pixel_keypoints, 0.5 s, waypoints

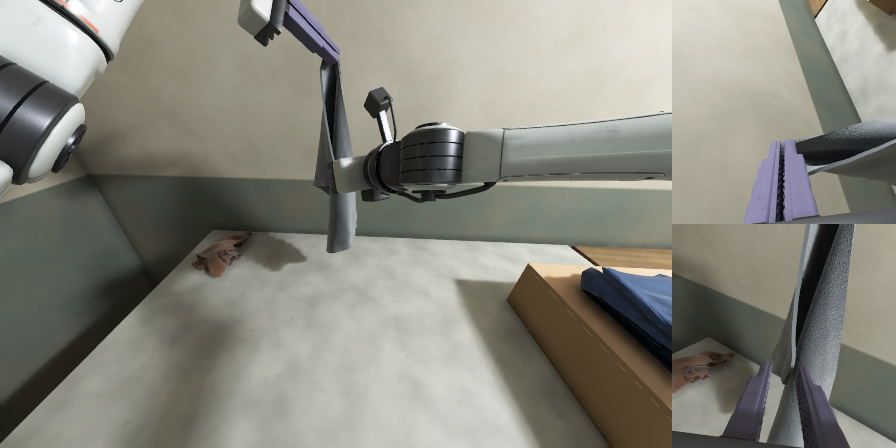R 3 -98 478, -38 -12 92, 91 -22 35, 28. L -9 -329 433, 66 13 74, -14 99 -5, 3. Base. Head 6 32. Camera 1359, 0 -85 -52

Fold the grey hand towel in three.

R520424561486434548505429547 L442165500493252501495239500 B500500500 E500501
